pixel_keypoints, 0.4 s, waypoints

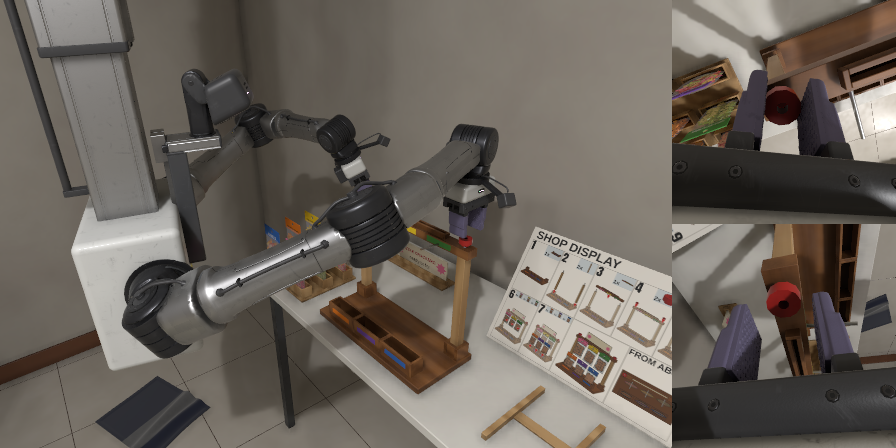R 270 4 980, 4 90 44, -81 29 -51, 42. L 79 -85 1232, 46 77 44, 12 44 -89, 27. Camera 801, -4 -90 -44

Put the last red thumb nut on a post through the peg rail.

R632439514638513513618526513 L509392500531454504528446496
